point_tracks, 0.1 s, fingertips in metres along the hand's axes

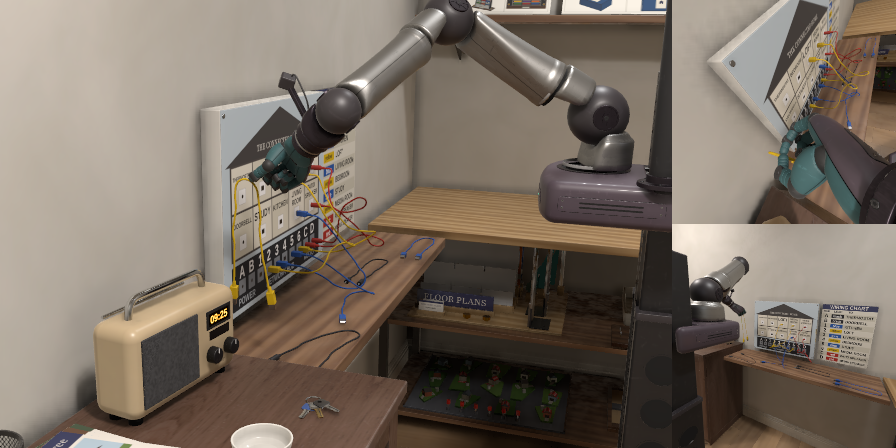R -158 -74 1413, -79 61 7, 9 1 100, 0, tips 18 38 107, 21 51 108, 7 45 63, -10 43 56, -22 42 51. Base. Camera 624, 1 -97 -24
0: (300.5, 142.4, 1.405)
1: (247.8, 182.2, 1.403)
2: (250.0, 182.9, 1.423)
3 thumb: (0.018, 0.038, 0.107)
4 index: (0.021, 0.051, 0.108)
5 middle: (0.007, 0.045, 0.063)
6 ring: (-0.010, 0.043, 0.056)
7 little: (-0.022, 0.042, 0.051)
base: (0.000, 0.000, 0.000)

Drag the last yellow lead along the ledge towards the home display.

0: (292.9, 168.3, 1.425)
1: (240.3, 206.7, 1.422)
2: (243.1, 208.0, 1.442)
3 thumb: (0.018, 0.045, 0.102)
4 index: (0.020, 0.044, 0.103)
6 ring: (-0.011, 0.042, 0.056)
